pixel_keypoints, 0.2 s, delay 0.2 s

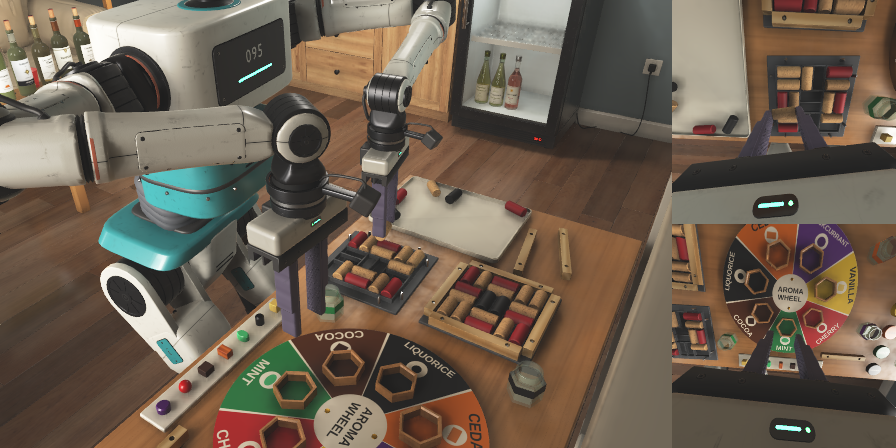R -41 117 737, 1 84 55, -59 44 -67, 40. L 92 -2 1090, 2 83 55, -39 52 -76, 44. Base. Camera 668, -1 -84 -55

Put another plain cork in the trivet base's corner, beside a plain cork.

R464519500482614500453652500 L503443458495539463510516458 B500500500
